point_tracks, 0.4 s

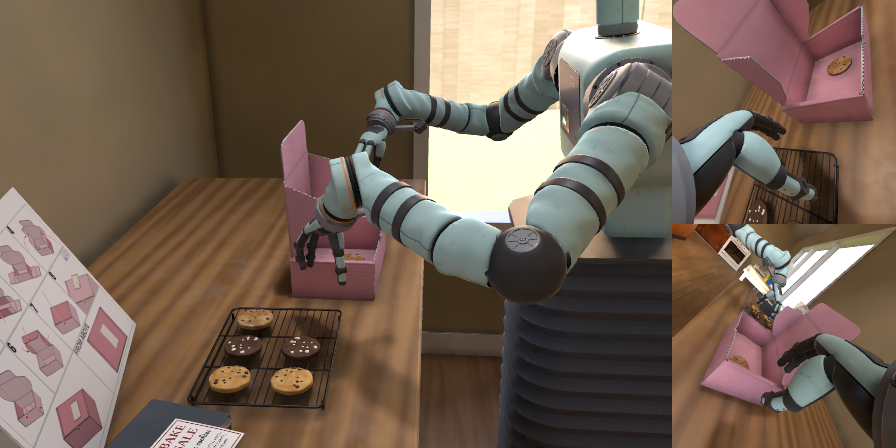R 66 -103 1440, -16 99 5, -48 -3 -88, 40, tips 13 13 105, 18 65 106, 3 66 105. L -20 75 1110, 4 93 36, 64 26 -73, 76, tips 13 5 104, 18 -83 106, 3 -84 105. Base. Camera 1378, -3 -93 -37
0: (375.0, 118.2, 1.434)
1: (372.0, 175.7, 1.466)
2: (359.6, 173.0, 1.414)
3: (0.013, 0.013, 0.105)
4: (0.018, 0.065, 0.106)
5: (0.003, 0.066, 0.105)
10: (319.4, 199.9, 1.066)
11: (341.8, 278.3, 1.075)
12: (305.1, 260.3, 1.144)
13: (0.013, 0.005, 0.104)
14: (0.018, -0.083, 0.106)
15: (0.003, -0.084, 0.105)
base: (0.000, 0.000, 0.000)

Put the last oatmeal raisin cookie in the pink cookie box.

0: (374.6, 118.4, 1.435)
1: (371.6, 175.9, 1.467)
2: (359.1, 173.2, 1.415)
3: (0.012, 0.013, 0.104)
4: (0.018, 0.066, 0.106)
10: (252.7, 218.8, 1.062)
11: (276.4, 297.1, 1.072)
12: (242.3, 278.6, 1.140)
